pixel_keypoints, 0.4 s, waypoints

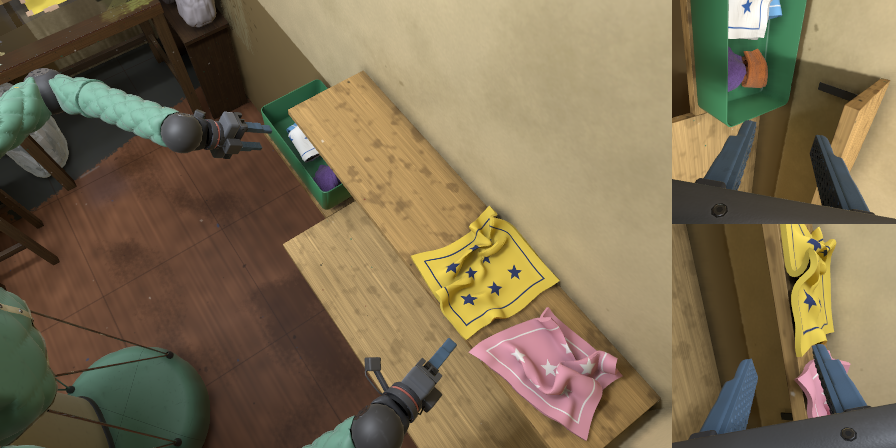R 208 249 937, 66 -49 57, 20 -62 -76, 50. L -187 -215 1208, 74 -7 67, 51 -59 -62, 49. Base. Camera 2079, -2 -43 -90

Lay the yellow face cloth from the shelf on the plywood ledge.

R570754500 L405438440459421423449448433 B500500500
